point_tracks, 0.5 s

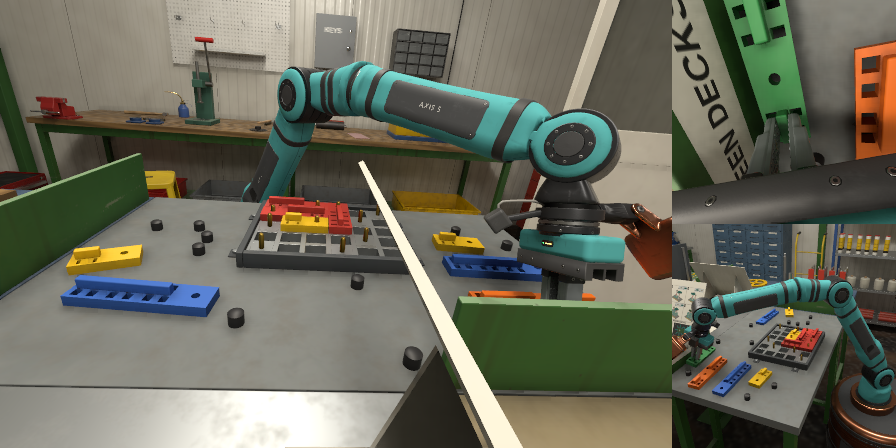R 283 132 402, -5 100 6, -10 -7 99, 12. Camera 303, 7 -92 -39
0: (565.3, 232.5, 0.394)
1: (566.6, 331.1, 0.386)
2: (546.9, 321.4, 0.417)

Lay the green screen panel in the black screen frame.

0: (516.9, 164.9, 0.435)
1: (501.3, 250.5, 0.441)
2: (497.2, 247.9, 0.461)
